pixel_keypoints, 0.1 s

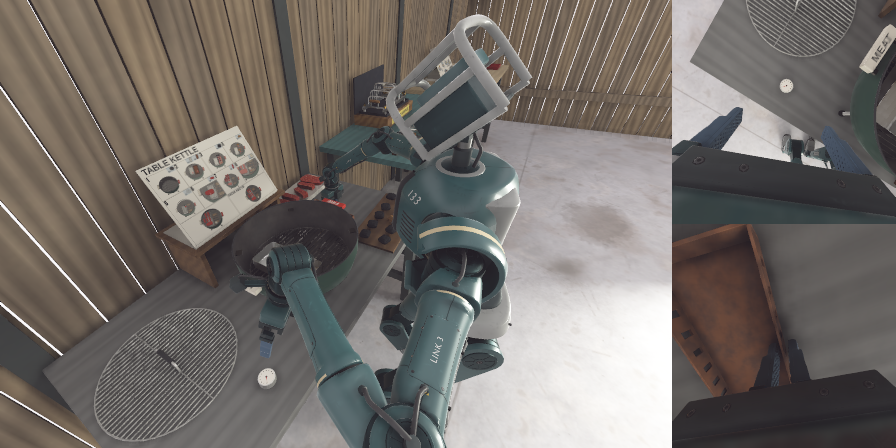R -10 -74 1470, 7 79 61, 65 -49 57, 14. L -127 219 643, -23 73 64, 22 -61 77, 110. Base. Camera 856, -7 -79 -61

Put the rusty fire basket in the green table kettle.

R495445500496478503498475497 B500500500
